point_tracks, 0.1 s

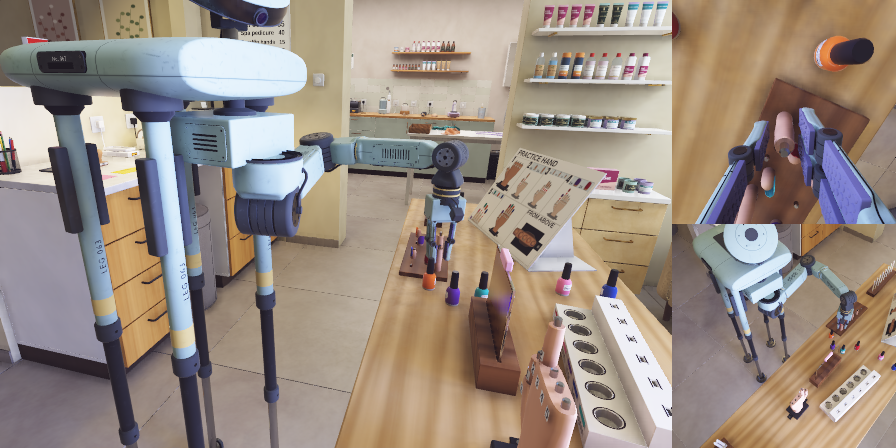R 261 73 988, -2 94 33, -99 2 -12, 28. Base. Camera 451, 2 -94 -33
0: (443.5, 206.5, 0.948)
1: (447.3, 251.7, 0.991)
2: (429.1, 252.2, 0.985)
base: (0.000, 0.000, 0.000)

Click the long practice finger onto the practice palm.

0: (443.5, 206.5, 0.948)
1: (442.0, 251.8, 0.989)
2: (434.4, 252.1, 0.987)
